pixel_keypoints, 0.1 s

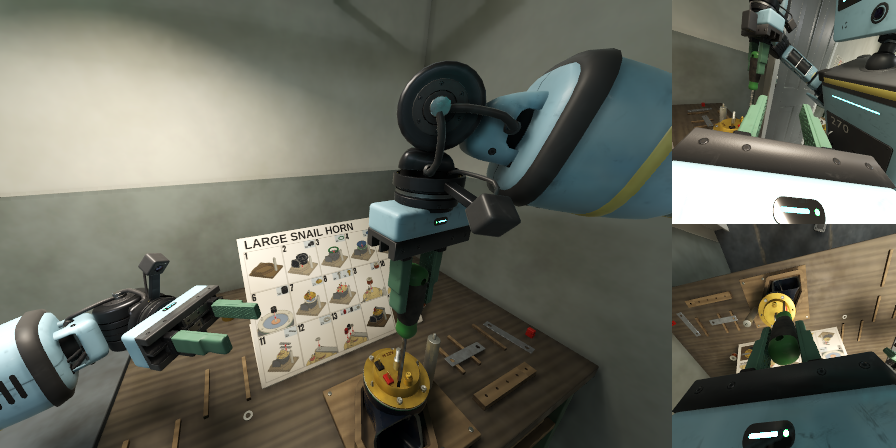R 94 90 298, -1 94 35, -89 15 -43, 32. L -124 127 298, 93 -9 -35, -30 33 -90, 46. Base. Camera 469, 0 -94 -34

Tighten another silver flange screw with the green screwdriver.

R588488516580617495570625535 L334643501 B500500500
